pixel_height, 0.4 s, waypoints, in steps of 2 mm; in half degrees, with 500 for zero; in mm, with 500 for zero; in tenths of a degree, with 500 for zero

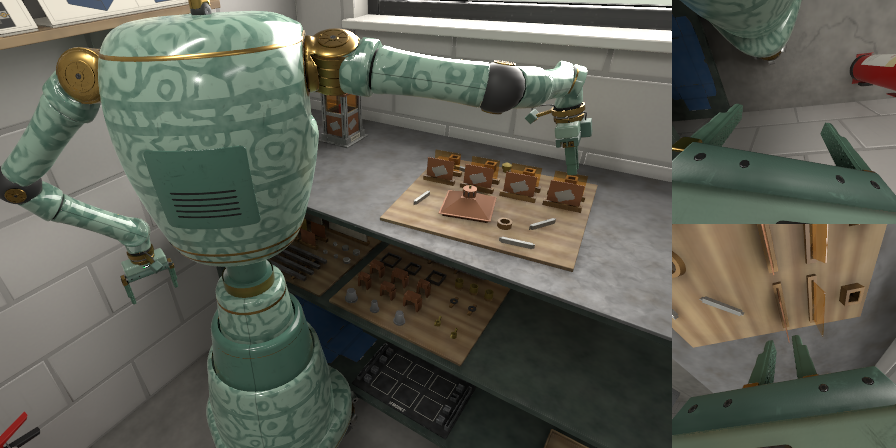R 546 511 996, 23 96 -15, 50 1 86, 24. L -580 851 1006, -1 100 1, -83 0 -55, 110. Base. Camera 1497, -3 54 84, 100 6 0

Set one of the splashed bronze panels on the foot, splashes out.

R574182472500503499500 L153290323 B500500500
